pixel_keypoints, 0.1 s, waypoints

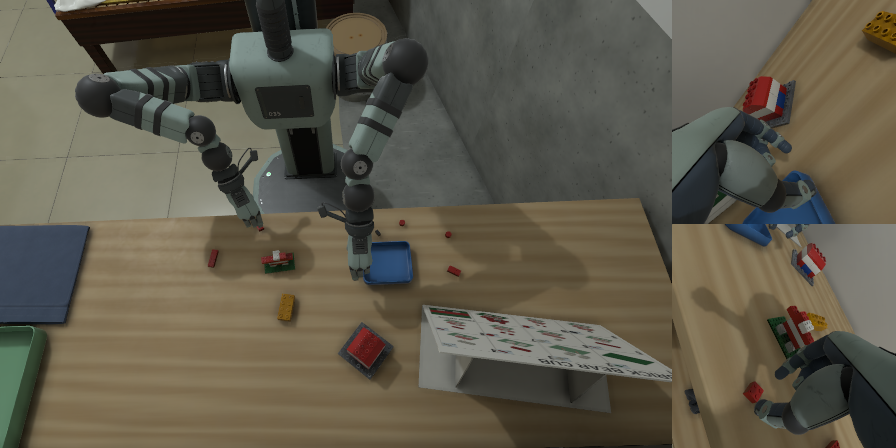R -212 -13 1111, 7 45 89, 50 76 -43, 16, tips 13 20 104, 13 59 105, 6 37 62, -9 34 56. L 48 108 1021, 4 47 88, -4 -88 47, 21, tips 12 -15 104, 13 -62 105, 5 -36 62, -8 -34 55. Base. Camera 1037, -4 -42 -91

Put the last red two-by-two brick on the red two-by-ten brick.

R408457500418486499422497502t500500500i500500500m500500500r500500500 L529535501528551502529579499i500501500m500500499r500500500 B501500500
